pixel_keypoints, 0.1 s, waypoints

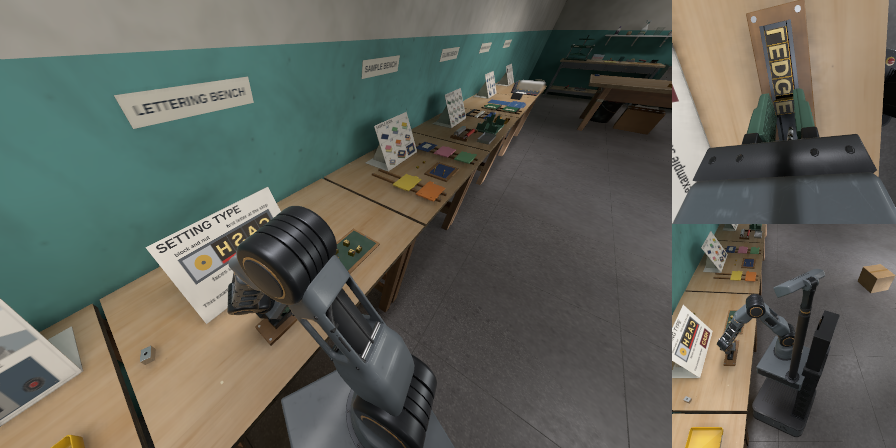R -162 250 711, 34 37 86, 75 43 -49, 24. Base. Camera 731, 0 -75 -66

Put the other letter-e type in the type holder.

R427613516446613510453622516 B500500500
